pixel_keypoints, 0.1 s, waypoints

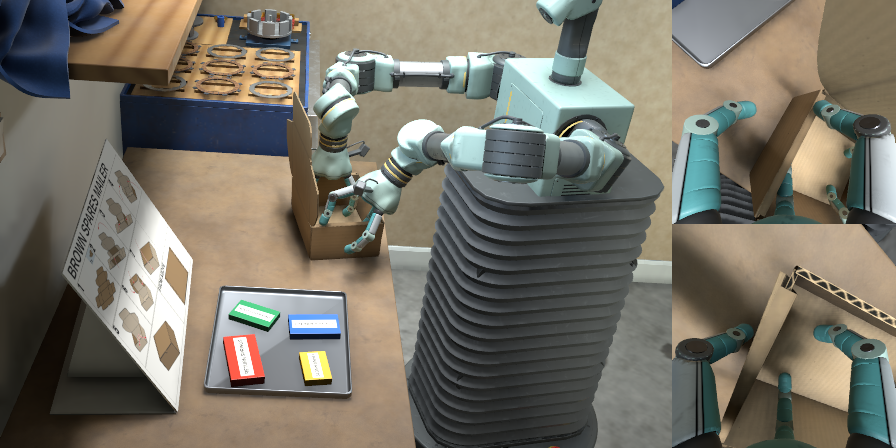R -20 -43 1838, -9 82 57, 13 57 -81, 77, tips 0 -47 147, 39 23 146, -39 24 146. L 15 19 1644, -62 72 31, -78 -61 -12, 73, tips 0 46 147, 38 -22 147, -39 -20 147. Base. Camera 1787, 8 -85 -52

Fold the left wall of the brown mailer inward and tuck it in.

R494408502487456504492496503t500500500i500505501m499497501 L544456504492507504523540504t500495500i501499500m507496500 B500500500
